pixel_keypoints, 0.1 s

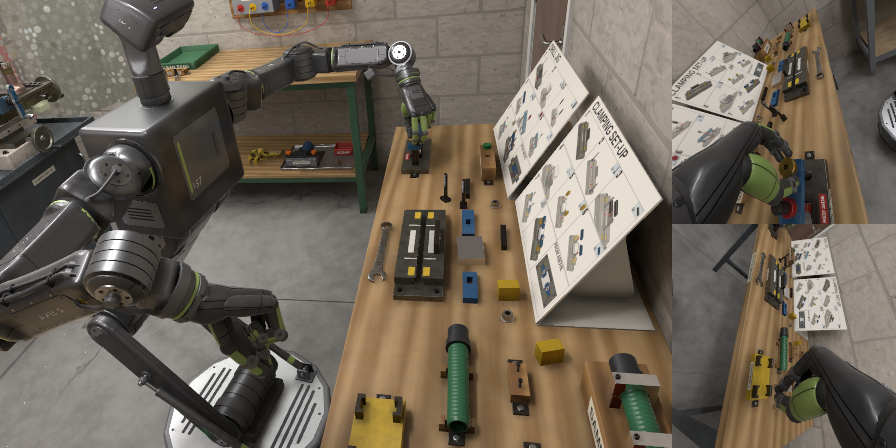R -90 178 671, 37 90 23, 69 -43 59, 0, tips 14 37 123, 18 48 125, 6 44 68, -10 41 60, -22 40 55. L 214 -237 1432, 10 83 54, -28 -50 82, 26, tips 17 -26 124, 24 -66 125, 6 -68 125, -10 -40 60, -22 -40 54. Base. Camera 703, -12 -83 -54

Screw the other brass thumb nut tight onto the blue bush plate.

R390583500t501503499i500502500m500500500r500500500l501500501 L576306500572367496582372504t500497499i500500500m500500500l501500499 B500500500
